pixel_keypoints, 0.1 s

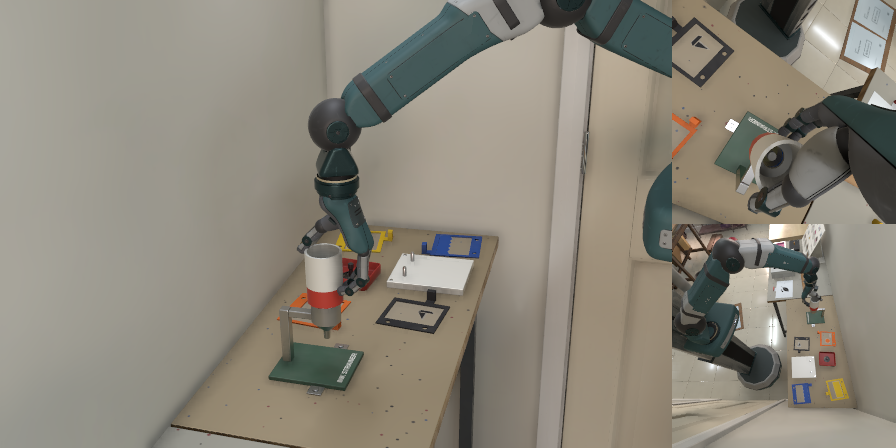R -17 65 1278, -51 64 57, 73 68 -12, 74, tips 16 3 125, 24 92 126, 7 92 126. Camera 743, -4 -92 -39

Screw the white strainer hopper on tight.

R522494487474534503504592495t499510500i500497500m500498500
